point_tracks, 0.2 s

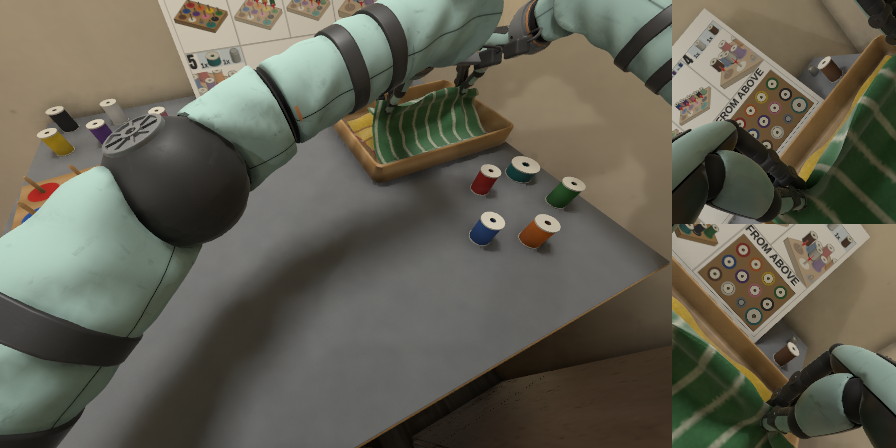R 238 -260 485, -6 47 88, -40 -82 42, 0, tips 13 34 106, 18 43 106, 3 39 105. L 91 -208 447, -4 47 88, 25 86 -44, 0, tips 11 -32 105, 18 -41 105, 3 -41 105. Base. Head 0 28. Camera 314, 0 -60 -80
0: (501.1, 8.4, 0.380)
1: (464.4, 88.4, 0.481)
2: (458.0, 82.1, 0.489)
3: (0.013, 0.034, 0.106)
4: (0.018, 0.043, 0.106)
5: (0.003, 0.039, 0.105)
10: (406.8, 23.8, 0.341)
11: (389.0, 107.1, 0.443)
12: (385.1, 99.5, 0.452)
13: (0.011, -0.032, 0.105)
14: (0.018, -0.041, 0.105)
15: (0.003, -0.041, 0.105)
base: (0.000, 0.000, 0.000)
head: (0.000, 0.489)

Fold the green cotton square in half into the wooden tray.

0: (505.3, 5.2, 0.373)
1: (466.7, 86.8, 0.475)
2: (460.2, 80.3, 0.483)
3: (0.019, 0.075, 0.079)
4: (0.015, 0.017, 0.090)
5: (0.005, 0.027, 0.097)
10: (409.1, 19.0, 0.334)
11: (390.4, 104.5, 0.436)
12: (386.4, 96.9, 0.444)
13: (0.018, -0.072, 0.080)
14: (0.014, -0.014, 0.089)
15: (0.005, -0.028, 0.097)
